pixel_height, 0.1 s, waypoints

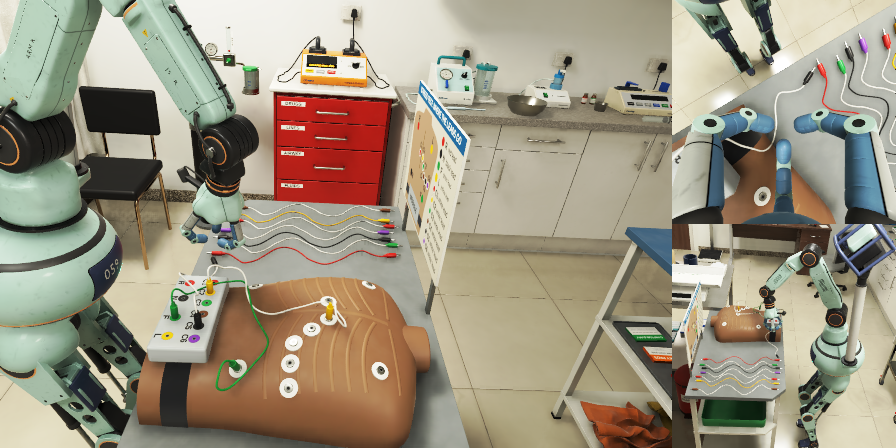R -218 501 770, -23 94 26, 84 6 53, 25, tips 0 -20 133, 18 11 132, -18 10 133. Base. Camera 631, 3 50 86, 100 -6 0

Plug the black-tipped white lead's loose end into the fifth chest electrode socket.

R214242092524469487501t500500500i500500500m500500500 B500501500
